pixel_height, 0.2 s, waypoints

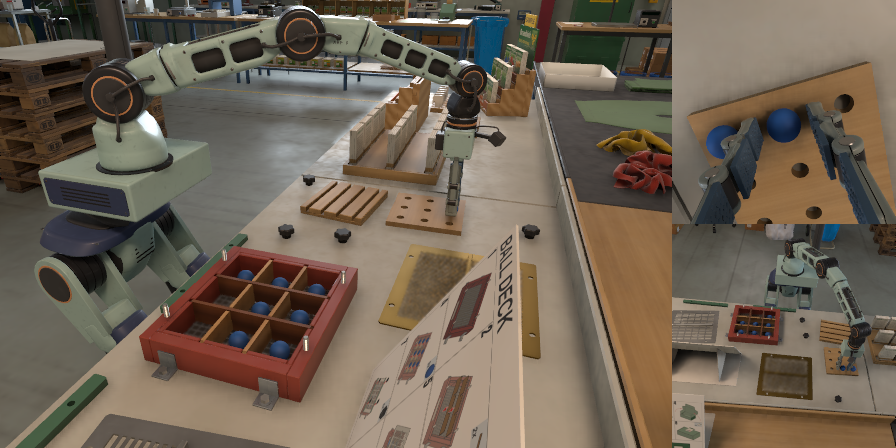R 274 458 991, 2 100 0, -32 1 -95, 44. Base. Camera 500, 0 46 89, 100 0 0

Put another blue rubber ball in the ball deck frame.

R452201041500500500480
